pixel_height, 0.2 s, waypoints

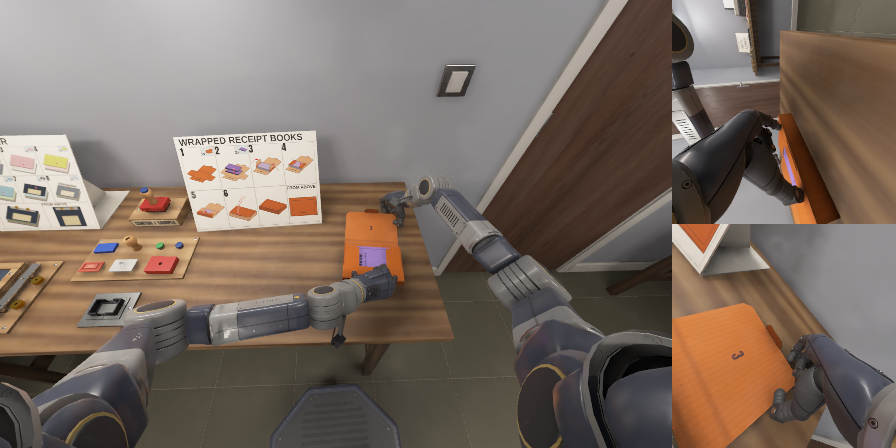R 186 638 558, -5 99 -9, -44 6 90, 29, tips 16 17 106, 16 78 108, 6 44 74, -10 40 66, -21 39 60. L 109 614 323, 9 63 77, -100 2 9, 68, tips 12 10 122, 15 -103 124, 6 -44 74, -10 -40 66, -21 -39 60. Base. Head -4 50. Camera 651, 0 77 64, 100 0 0

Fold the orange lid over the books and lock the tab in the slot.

R389215033500500500499t500500500i500499500m500500500r500501500l500500500 L373278026499499503485t508498501i509512503m500500500r500500500l500500500
